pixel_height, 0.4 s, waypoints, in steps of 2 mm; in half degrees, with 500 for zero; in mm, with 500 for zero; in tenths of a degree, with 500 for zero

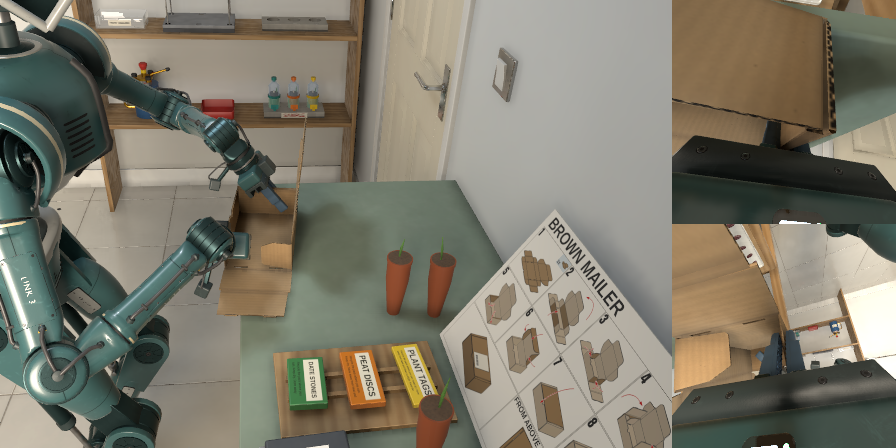R -184 727 984, 0 65 76, -100 0 -1, 7. L -89 732 1172, 62 79 0, 0 1 100, 9. Base. Camera 1609, 3 55 83, 100 -5 0

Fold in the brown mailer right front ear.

R228249441500500500539 L281205437500500500491 B500500500
